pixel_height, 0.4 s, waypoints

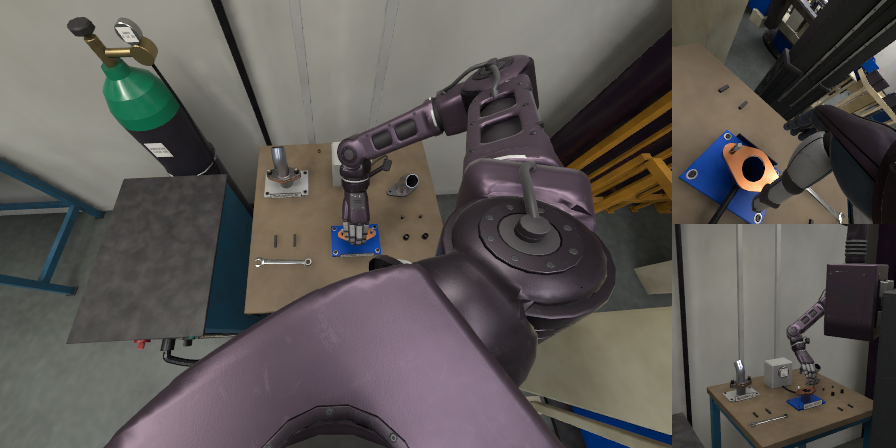R 62 602 268, 1 100 1, 7 1 -100, 81, tips 13 -10 103, 18 88 105, 3 89 106, -10 89 102, -24 87 86. Base. Head -32 66. Camera 735, 0 91 41, 100 0 0

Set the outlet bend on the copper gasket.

R390193165542520488500t500500501i500502500m500500500r500501500l500502499 B500500500 E501500
